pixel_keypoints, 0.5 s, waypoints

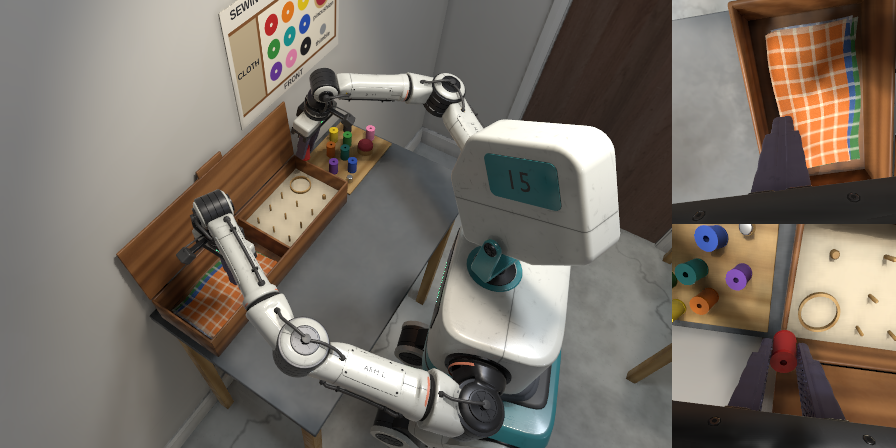R -86 -205 1336, -23 44 87, -55 67 -49, 28. L -230 123 1107, -1 58 81, -83 -46 31, 0. Base. Camera 1107, 1 -58 -81

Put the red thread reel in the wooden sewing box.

R428420420428450426419464427 L390536500 B500500500
